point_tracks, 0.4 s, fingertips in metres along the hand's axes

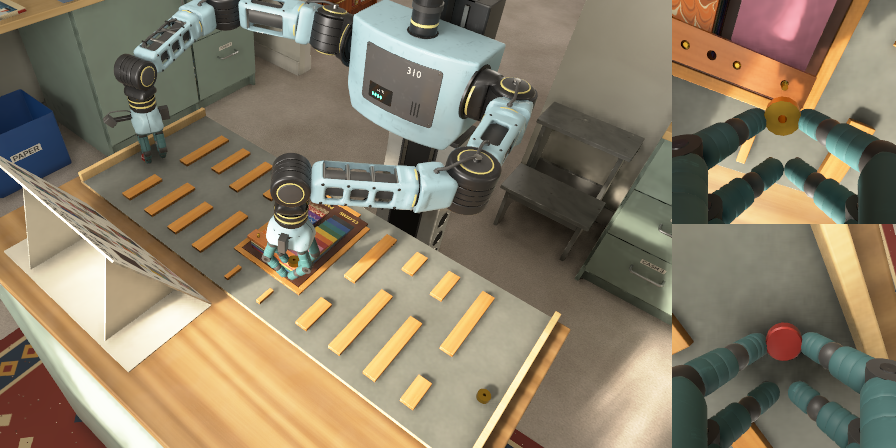R -451 -177 1300, -7 70 71, -44 -66 61, 19, tips 18 -17 131, 19 18 131, -19 11 129, -19 -11 129. L -87 82 1013, -6 70 71, 96 25 -16, 18, tips 19 16 131, 19 -18 131, -19 -8 128, -19 8 128. Base. Camera 862, 6 -70 -71
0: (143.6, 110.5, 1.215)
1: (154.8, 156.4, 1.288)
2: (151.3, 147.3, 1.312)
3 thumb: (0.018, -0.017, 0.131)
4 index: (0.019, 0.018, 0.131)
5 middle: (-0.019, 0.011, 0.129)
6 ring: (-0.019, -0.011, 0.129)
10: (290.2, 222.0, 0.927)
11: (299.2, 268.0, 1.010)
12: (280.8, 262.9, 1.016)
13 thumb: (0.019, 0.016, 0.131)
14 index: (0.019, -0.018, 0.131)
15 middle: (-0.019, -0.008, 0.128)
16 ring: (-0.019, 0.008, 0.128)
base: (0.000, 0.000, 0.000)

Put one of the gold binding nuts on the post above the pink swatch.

0: (142.5, 106.2, 1.206)
1: (153.1, 150.7, 1.284)
2: (151.0, 145.3, 1.299)
3 thumb: (0.018, -0.006, 0.127)
4 index: (0.019, 0.000, 0.124)
5 middle: (-0.019, 0.001, 0.125)
6 ring: (-0.019, -0.002, 0.125)
10: (290.1, 221.9, 0.927)
11: (295.4, 266.8, 1.011)
12: (284.4, 263.8, 1.014)
13 thumb: (0.019, 0.010, 0.129)
14 index: (0.019, -0.007, 0.128)
